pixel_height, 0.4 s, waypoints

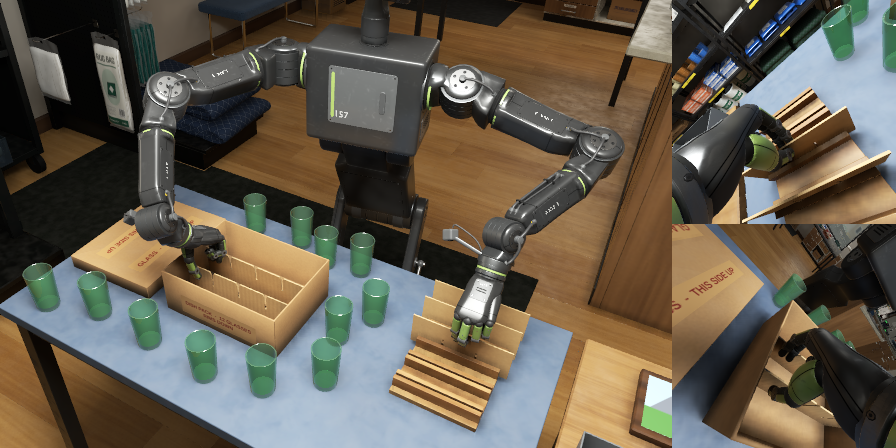R -265 900 1040, 14 99 -3, 49 -5 87, 48, tips 15 15 125, 24 79 125, 6 79 125, -10 40 66, -22 39 59. L 285 895 836, 0 100 -1, 50 1 87, 0, tips 15 -37 124, 24 -52 125, 6 -52 125, -10 -40 66, -21 -39 59. Base. Camera 981, 2 60 80, 100 -3 0

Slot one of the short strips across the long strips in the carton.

R206265081500500500501t500500500i500500500m500500500r500500500l500500500 L464323122t501487495i499504498m499506497r500500496l501500496 B500500500
